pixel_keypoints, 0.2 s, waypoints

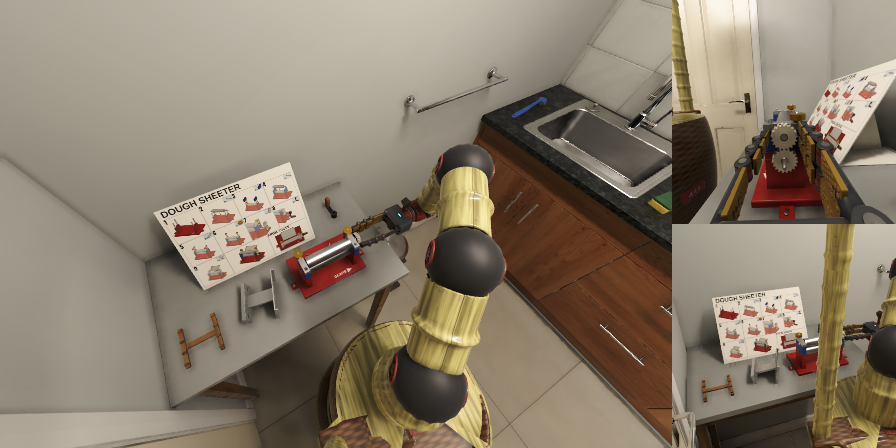R 83 40 882, -87 37 -33, -49 -72 49, 47. Base. Camera 1731, 0 -56 -83

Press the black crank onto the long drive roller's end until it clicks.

R553497501531530498519504503 B500500500
